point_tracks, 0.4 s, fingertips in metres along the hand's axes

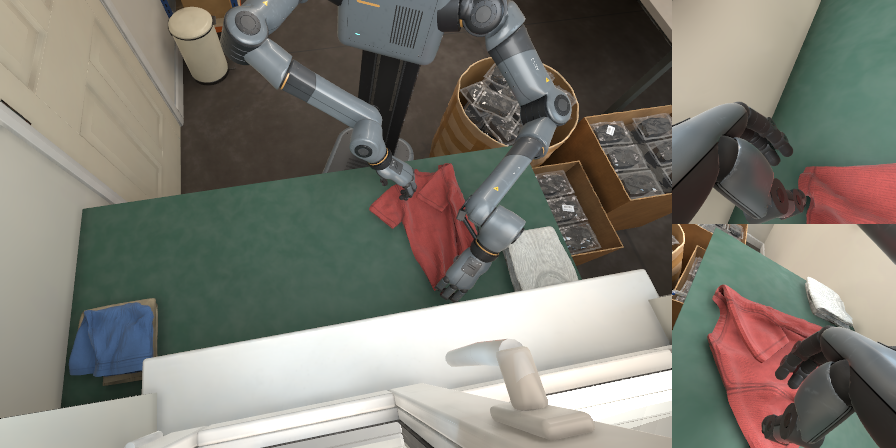R 173 -115 1008, -2 38 93, 95 29 -10, 41, tips 17 18 123, 26 76 125, 6 76 125, -15 76 121. L 298 148 916, -1 38 92, 59 -75 31, 38, tips 17 -20 123, 26 -74 125, 6 -74 124, -15 -74 121. Base. Camera 974, 1 -38 -93
0: (402.1, 161.8, 0.897)
1: (383.8, 181.0, 1.011)
2: (404.1, 186.8, 1.005)
3 thumb: (0.017, 0.018, 0.123)
4 index: (0.026, 0.076, 0.125)
5 middle: (0.006, 0.076, 0.125)
6 ring: (-0.015, 0.076, 0.121)
10: (462.3, 266.9, 0.805)
11: (451.7, 270.0, 0.925)
12: (441.2, 287.4, 0.907)
13 thumb: (0.017, -0.020, 0.123)
14 index: (0.026, -0.074, 0.125)
15 middle: (0.006, -0.074, 0.124)
16 ring: (-0.015, -0.074, 0.121)
base: (0.000, 0.000, 0.000)

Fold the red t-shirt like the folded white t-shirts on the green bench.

0: (388.8, 172.3, 0.903)
1: (372.2, 191.7, 1.016)
2: (393.0, 194.5, 1.013)
10: (457.1, 266.1, 0.815)
11: (449.5, 271.2, 0.933)
12: (434.5, 284.7, 0.918)
13 thumb: (0.017, -0.019, 0.123)
